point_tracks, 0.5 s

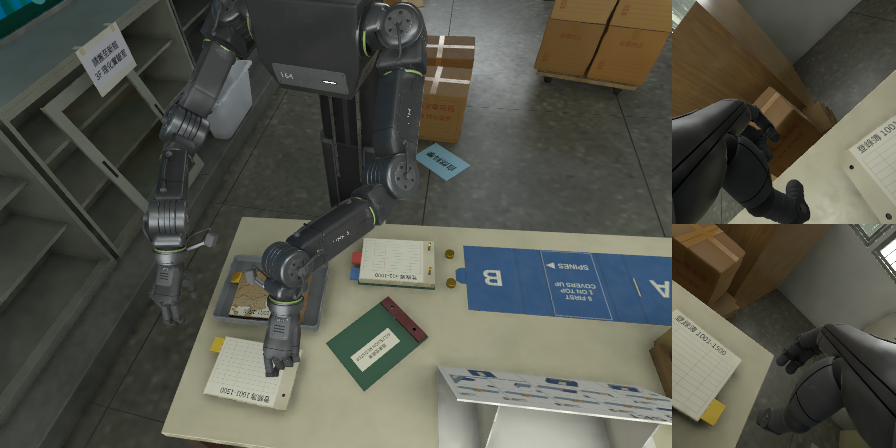R -314 175 839, 9 64 77, -21 76 -61, 46, tips 12 10 104, 19 69 105, 5 68 105, -8 33 55, -18 33 50. L -103 255 768, 8 64 76, 21 -76 62, 28, tips 13 -11 90, 13 -67 92, 5 -36 62, -8 -34 56, -18 -33 50. Base. Camera 1720, -8 -64 -76
0: (162.1, 275.2, 0.747)
1: (192.8, 292.1, 0.859)
2: (179.1, 320.1, 0.819)
3: (0.012, 0.010, 0.104)
4: (0.019, 0.069, 0.105)
5: (0.005, 0.068, 0.105)
6: (-0.008, 0.033, 0.055)
7: (-0.018, 0.033, 0.050)
10: (268.4, 327.4, 0.677)
11: (285.2, 342.9, 0.783)
12: (277.8, 367.1, 0.753)
13: (0.013, -0.011, 0.090)
14: (0.013, -0.067, 0.092)
15: (0.005, -0.036, 0.062)
16: (-0.008, -0.034, 0.056)
17: (-0.018, -0.033, 0.050)
base: (0.000, 0.000, 0.000)

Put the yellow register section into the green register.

0: (174.0, 291.1, 0.792)
1: (201.8, 305.2, 0.904)
2: (189.1, 332.3, 0.864)
3: (0.012, 0.009, 0.104)
5: (0.005, 0.069, 0.105)
10: (275.2, 341.8, 0.721)
11: (290.3, 354.6, 0.828)
12: (283.5, 377.9, 0.798)
13: (0.014, -0.011, 0.090)
14: (0.013, -0.068, 0.091)
